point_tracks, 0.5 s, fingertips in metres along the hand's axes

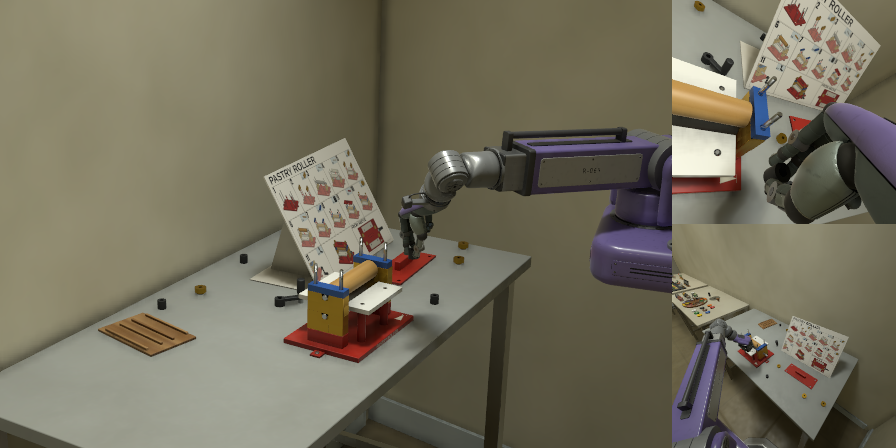R 163 56 2199, 4 94 34, -45 -29 85, 10, tips 16 35 122, 24 60 122, 5 60 123, -8 28 67, -17 30 59. Base. Camera 1800, 1 -95 -32
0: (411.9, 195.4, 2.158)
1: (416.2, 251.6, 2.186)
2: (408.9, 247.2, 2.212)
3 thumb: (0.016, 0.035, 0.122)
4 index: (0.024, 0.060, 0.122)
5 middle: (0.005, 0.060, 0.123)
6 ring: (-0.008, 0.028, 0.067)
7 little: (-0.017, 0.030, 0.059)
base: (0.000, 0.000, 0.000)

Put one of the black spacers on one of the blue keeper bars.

0: (384.4, 176.5, 2.190)
1: (387.7, 231.3, 2.223)
2: (382.7, 228.5, 2.240)
3 thumb: (0.016, 0.051, 0.115)
4 index: (0.023, 0.053, 0.121)
5 middle: (0.005, 0.051, 0.119)
6 ring: (-0.008, 0.028, 0.064)
7 little: (-0.016, 0.031, 0.057)
